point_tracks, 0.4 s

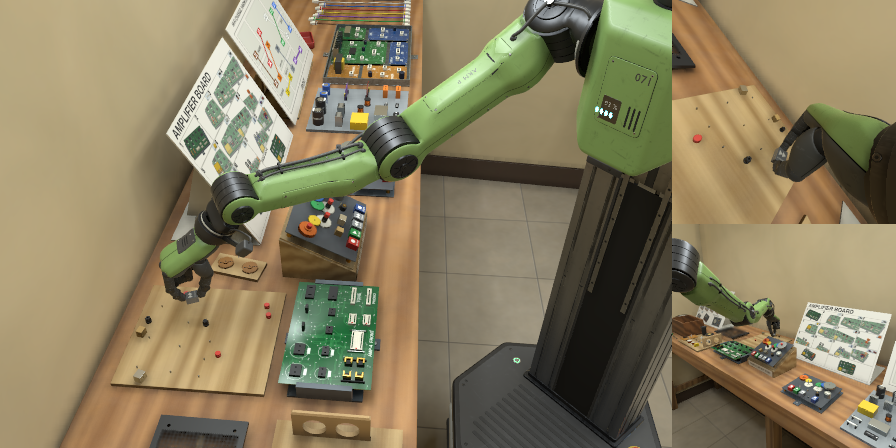R -260 125 1161, 0 70 71, -96 19 -18, 8, tips 15 30 124, 15 63 125, 7 44 63, -10 42 56. Base. Camera 894, -2 -77 -64
0: (178.2, 247.3, 1.076)
1: (197.7, 290.9, 1.164)
2: (182.0, 294.2, 1.158)
3: (0.015, 0.030, 0.124)
4: (0.015, 0.063, 0.125)
5: (0.007, 0.044, 0.063)
6: (-0.010, 0.042, 0.056)
base: (0.000, 0.000, 0.000)

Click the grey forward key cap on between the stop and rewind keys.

0: (173.6, 207.1, 1.007)
1: (192.4, 257.2, 1.094)
2: (180.4, 259.5, 1.091)
3: (0.015, 0.039, 0.121)
4: (0.016, 0.054, 0.123)
5: (0.007, 0.045, 0.063)
